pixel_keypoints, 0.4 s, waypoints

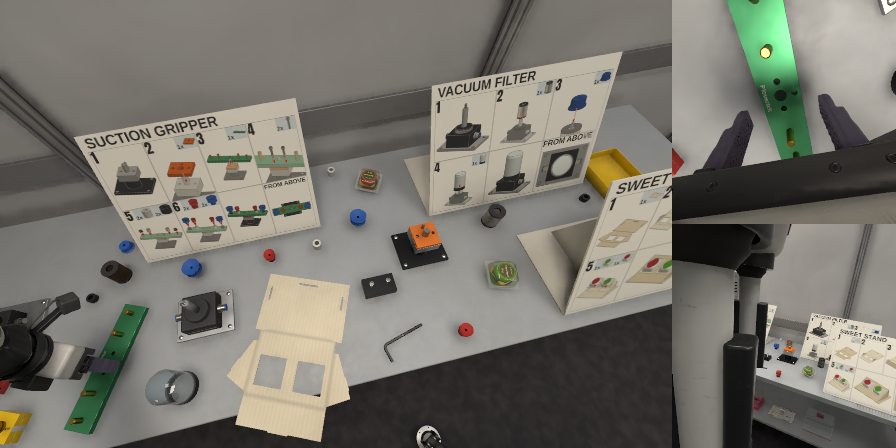R -455 259 559, 4 49 87, 99 11 -11, 69. Base. Camera 655, -4 -49 -87

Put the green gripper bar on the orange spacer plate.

R221694579252698563292709566 B500500500
